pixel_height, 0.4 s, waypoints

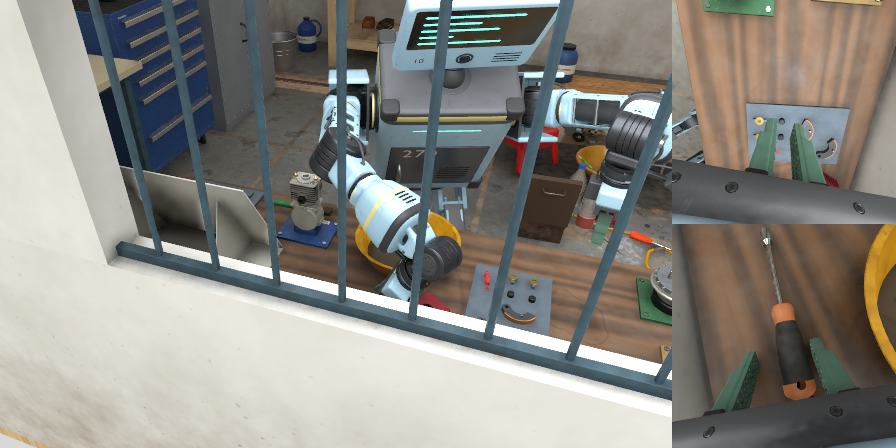R 73 815 825, -52 80 30, 47 -2 88, 55. L 495 634 812, 0 100 -1, -49 -1 -87, 16. Base. Camera 846, -1 60 80, 100 1 0

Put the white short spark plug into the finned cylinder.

R370235183499500500500 L598233213
